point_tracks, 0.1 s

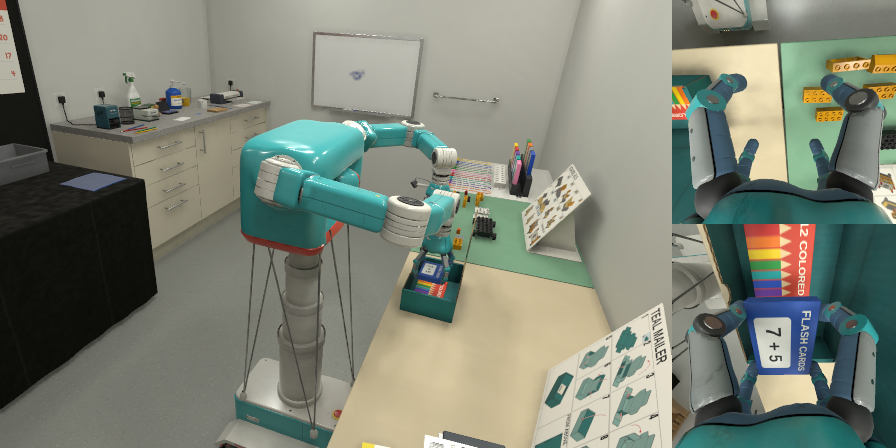R 280 138 1235, -7 91 41, 36 41 -84, 91, tips 0 -54 124, 49 0 123, 0 51 123, -51 0 123. L 351 -28 1510, -5 90 42, -38 -41 83, 100, tips 0 57 123, 57 0 123, 0 -56 123, -57 0 123. Base. Camera 1511, 5 -91 -41
0: (438.1, 233.5, 1.185)
1: (421.1, 261.3, 1.281)
2: (442.1, 280.5, 1.188)
3: (0.000, -0.054, 0.124)
4: (0.049, 0.000, 0.123)
5: (0.000, 0.051, 0.123)
6: (-0.051, 0.000, 0.123)
10: (438.8, 183.4, 1.459)
11: (424.2, 208.8, 1.559)
12: (443.5, 222.1, 1.460)
13: (0.000, 0.057, 0.123)
14: (0.057, 0.000, 0.123)
15: (0.000, -0.056, 0.123)
16: (-0.057, 0.000, 0.123)
base: (0.000, 0.000, 0.000)

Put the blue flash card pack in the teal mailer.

0: (439.4, 228.6, 1.220)
1: (424.0, 257.0, 1.310)
2: (442.4, 272.9, 1.230)
3: (0.000, -0.047, 0.124)
4: (0.034, 0.001, 0.122)
5: (-0.002, 0.033, 0.122)
6: (-0.032, 0.001, 0.122)
10: (438.7, 183.3, 1.459)
11: (424.2, 208.7, 1.559)
12: (443.5, 221.9, 1.460)
15: (0.000, -0.057, 0.123)
